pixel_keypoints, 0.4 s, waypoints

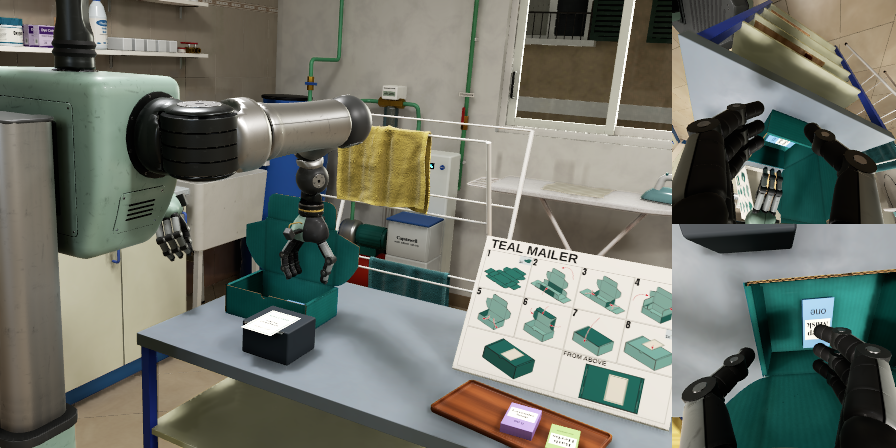R -66 119 1608, -5 97 25, -87 -16 46, 67, tips 0 -43 145, 23 41 147, 0 41 147, -23 42 147. L -383 63 1676, 33 93 12, 13 -17 98, 45, tips 0 32 145, 23 -31 146, 0 -30 146, -23 -30 147. Base. Camera 639, 5 -97 -25

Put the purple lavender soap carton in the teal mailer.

R527517438543599440505588437t500499500i500501500m500501500r500501500 L330468500353531502343540498t500501500i500500500m500500500r500500500 B500500500
